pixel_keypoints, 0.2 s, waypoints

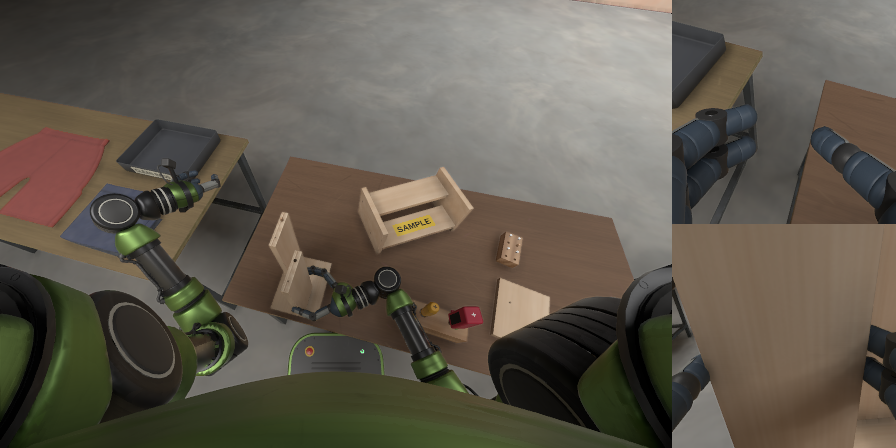R -92 187 687, -97 -17 20, 24 -84 48, 93, tips 0 -54 145, 12 56 146, -12 56 146. L -370 -129 684, 0 -49 87, 100 0 0, 36, tips 0 27 145, 12 -26 147, -12 -26 147. Base. Head 0 60. Camera 857, 0 -50 -87

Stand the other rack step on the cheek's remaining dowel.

R508612510461624516472574505t500543494i500465497m500465497 L344455500380430500357430500t500500500i500500500m500500500 B500500500 E499500
